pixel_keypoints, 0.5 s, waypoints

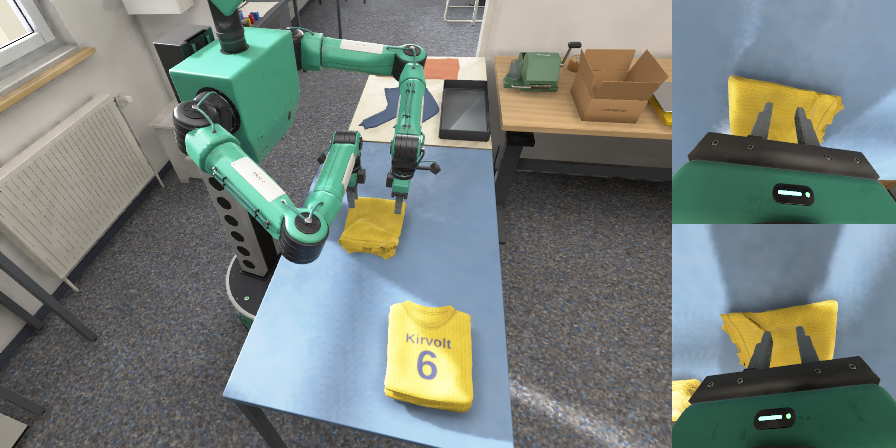R 56 -77 1208, 12 75 66, 23 -66 71, 35. L 197 -57 1171, 2 74 68, -23 66 -71, 33. Base. Camera 910, -8 -69 -72

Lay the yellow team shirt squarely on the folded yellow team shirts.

R522395548522450539526434545 L568400555562456546565440551 B500500500
